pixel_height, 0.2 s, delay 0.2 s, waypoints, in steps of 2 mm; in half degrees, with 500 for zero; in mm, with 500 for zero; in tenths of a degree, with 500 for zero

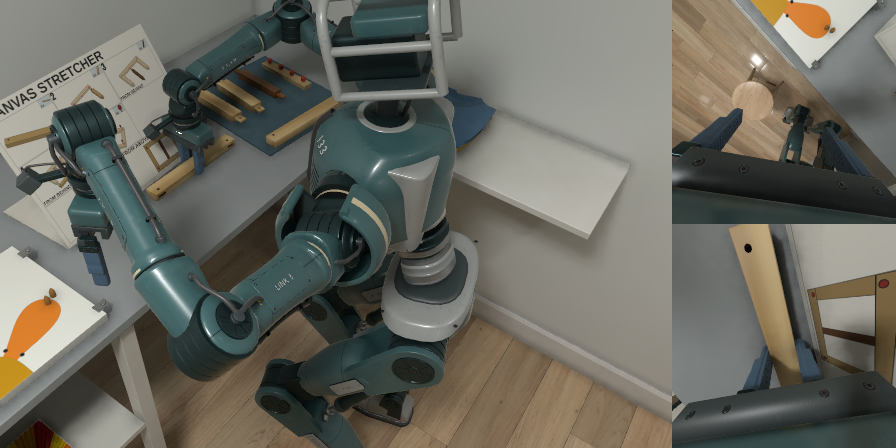R -272 958 1138, 0 100 1, -82 0 57, 32. L -281 701 641, 0 100 0, 6 0 100, 110. Base. Camera 1772, 4 70 71, 100 -6 0

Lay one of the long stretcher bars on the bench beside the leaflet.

R192164407500500500468 L114246536 B500500500
